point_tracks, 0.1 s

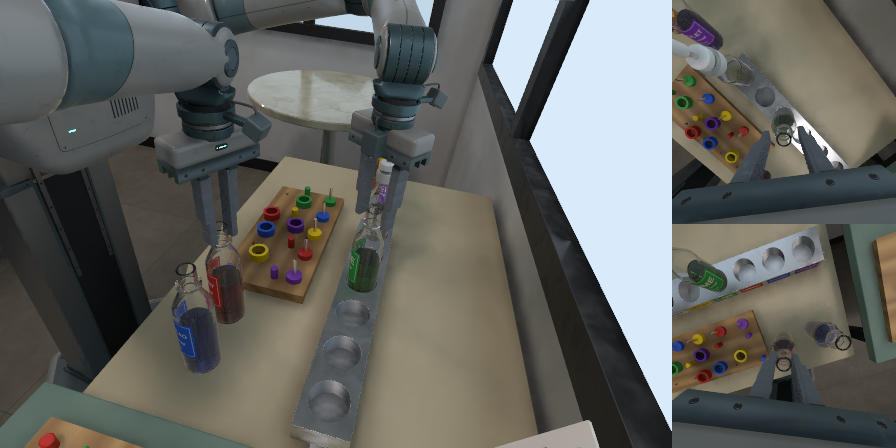R -181 12 576, -9 80 59, -65 40 -65, 26. L 67 -17 643, -10 81 58, 66 49 -57, 50. Base. Camera 559, 9 -81 -59
0: (211.7, 161.2, 0.506)
1: (231.6, 224.6, 0.591)
2: (206.8, 236.6, 0.562)
10: (385.8, 149.6, 0.573)
11: (388.4, 222.8, 0.623)
12: (359.7, 203.8, 0.663)
base: (0.000, 0.000, 0.000)

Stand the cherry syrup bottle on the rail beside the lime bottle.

0: (210.3, 145.5, 0.493)
1: (228.0, 214.0, 0.575)
2: (208.3, 223.0, 0.552)
10: (389.3, 134.3, 0.560)
11: (391.6, 210.4, 0.610)
12: (362.1, 191.6, 0.650)
